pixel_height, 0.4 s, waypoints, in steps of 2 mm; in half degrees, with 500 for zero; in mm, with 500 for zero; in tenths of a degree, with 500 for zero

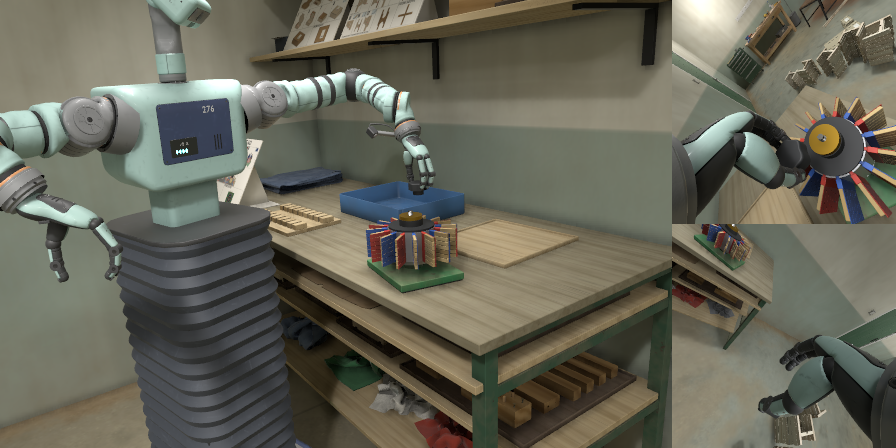R -350 218 651, 0 100 0, 100 0 3, 52, tips 13 7 105, 17 72 105, 4 72 105. L 176 253 1224, 0 100 0, -44 0 90, 36, tips 12 -14 105, 18 -62 105, 3 -62 105. Base. Camera 1286, -2 27 96, 100 8 0

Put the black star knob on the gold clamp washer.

R087271534500500500501t500500500i500500500 L409193509499483499485t502477495i499515497m500507498 B500500500
